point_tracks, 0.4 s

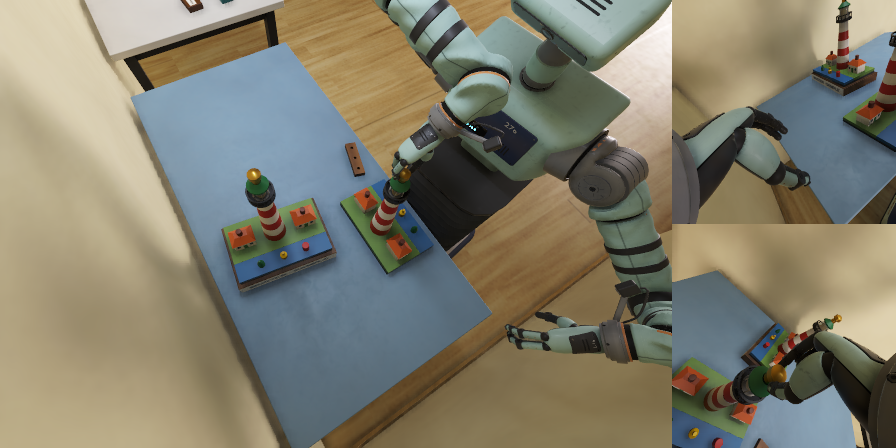R 139 -103 613, -4 39 92, -92 35 -18, 11, tips 11 22 104, 14 55 105, 5 37 55. L 372 193 588, -21 -2 98, 92 -35 19, 59, tips 12 -4 104, 18 -76 105, 4 -75 105. Base. Camera 819, 5 -39 -92
0: (421.5, 133.4, 0.502)
1: (410.2, 170.0, 0.616)
2: (396.9, 174.8, 0.610)
3: (0.011, 0.022, 0.104)
4: (0.014, 0.055, 0.105)
5: (0.005, 0.037, 0.055)
10: (589.3, 347.9, 0.471)
11: (541.4, 313.7, 0.596)
12: (509.1, 330.5, 0.580)
13: (0.012, -0.004, 0.104)
14: (0.018, -0.076, 0.105)
15: (0.004, -0.075, 0.105)
base: (0.000, 0.000, 0.000)

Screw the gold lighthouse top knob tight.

0: (422.0, 133.8, 0.501)
1: (411.3, 170.7, 0.615)
2: (395.7, 175.1, 0.609)
3: (0.011, 0.019, 0.104)
4: (0.013, 0.058, 0.105)
5: (0.005, 0.037, 0.056)
10: (589.3, 348.1, 0.471)
11: (541.4, 313.8, 0.596)
12: (509.0, 330.6, 0.580)
13: (0.012, -0.003, 0.104)
14: (0.018, -0.075, 0.105)
